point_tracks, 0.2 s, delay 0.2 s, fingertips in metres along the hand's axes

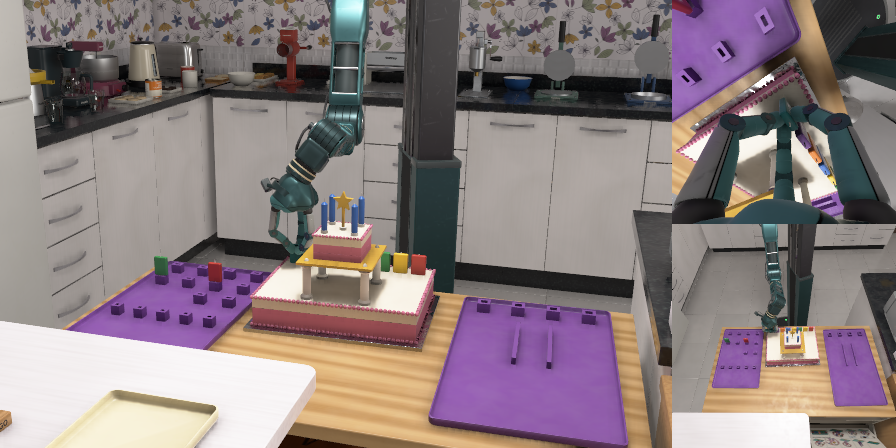R -83 51 1714, 2 94 34, 97 -10 22, 5, tips 0 -8 148, 15 9 152, -6 4 148. Base. Camera 653, 1 -96 -29
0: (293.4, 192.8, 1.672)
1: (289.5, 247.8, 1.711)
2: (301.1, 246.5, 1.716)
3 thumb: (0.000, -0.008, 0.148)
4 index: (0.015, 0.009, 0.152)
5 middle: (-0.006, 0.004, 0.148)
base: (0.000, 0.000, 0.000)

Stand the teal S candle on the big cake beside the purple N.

0: (293.4, 194.4, 1.673)
1: (281.1, 250.2, 1.708)
2: (309.6, 247.2, 1.721)
3 thumb: (0.000, -0.029, 0.153)
4 index: (0.025, 0.015, 0.153)
5 middle: (-0.026, 0.015, 0.153)
